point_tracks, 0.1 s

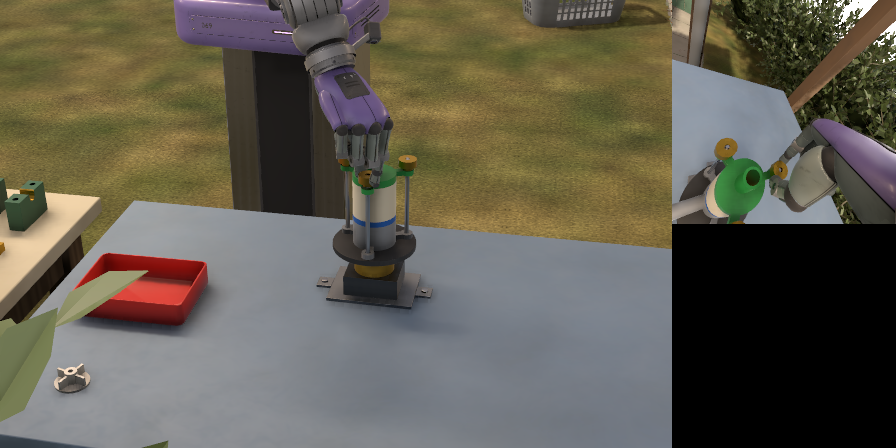R 40 -67 1311, 1 88 47, 52 40 -76, 3, tips 15 32 121, 15 65 122, 7 34 81, -9 30 74, -17 31 64. Base. Camera 1561, -2 -88 -47
0: (366.3, 83.1, 1.254)
1: (361.4, 168.0, 1.319)
2: (370.9, 174.3, 1.302)
3: (0.015, 0.032, 0.121)
4: (0.015, 0.065, 0.122)
5: (0.007, 0.034, 0.081)
6: (-0.009, 0.030, 0.074)
7: (-0.017, 0.031, 0.064)
base: (0.000, 0.000, 0.000)

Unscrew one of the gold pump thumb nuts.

0: (365.5, 82.6, 1.253)
1: (358.9, 169.0, 1.315)
2: (372.6, 172.1, 1.306)
3: (0.017, 0.050, 0.114)
4: (0.018, 0.046, 0.117)
5: (0.007, 0.033, 0.077)
6: (-0.009, 0.029, 0.070)
7: (-0.016, 0.030, 0.060)
